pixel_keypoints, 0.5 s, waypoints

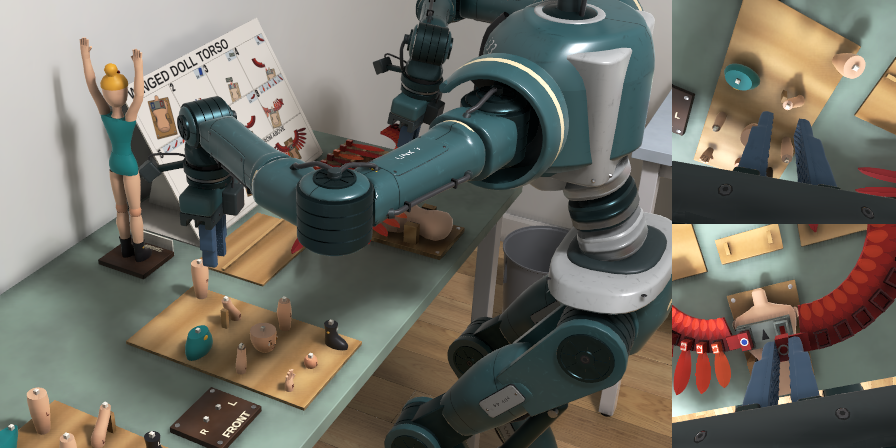R 120 -123 1735, -15 81 57, 48 -44 75, 11. L -177 42 1453, -1 86 51, 29 -48 83, 22. Base. Camera 909, 1 -86 -50

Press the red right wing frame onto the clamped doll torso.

R579323507563416509567410504 L374433500384531500373552500 B500500500
